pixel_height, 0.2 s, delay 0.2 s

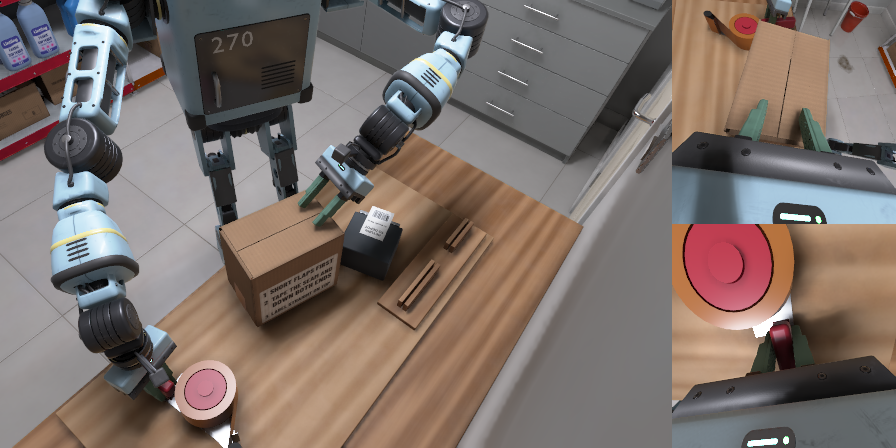R -251 908 310, 23 97 -13, -46 -1 -89, 22. L 10 719 599, -60 68 -41, -56 0 83, 45. Base. Camera 938, 6 78 62, 100 -8 0

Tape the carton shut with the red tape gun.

R161384049500499500478 L311214207501500498500 B500500500
